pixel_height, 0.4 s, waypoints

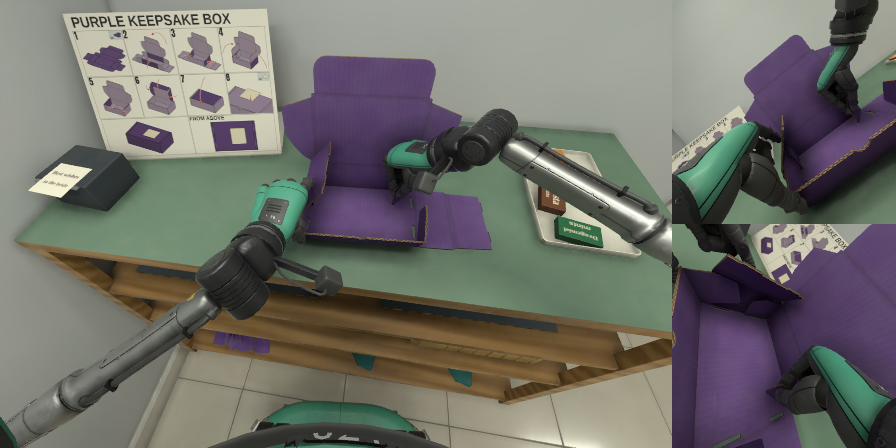R 122 425 412, 2 99 10, -69 -6 72, 0, tips 14 42 124, 16 53 126, 6 45 62, -10 43 56, -22 42 50. L -56 393 333, 13 82 56, -17 58 -80, 62, tips 15 4 125, 14 -101 125, 7 -44 69, -10 -40 62, -21 -39 56. Base. Head 3 47. Camera 471, 0 79 61, 100 0 0

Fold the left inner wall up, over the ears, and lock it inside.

R396193037499499500500t505529486i507469484m500500500r500500500l501500500 L306210078499495501479t500484502i501519503m500500500r500500499l500499499 E501500
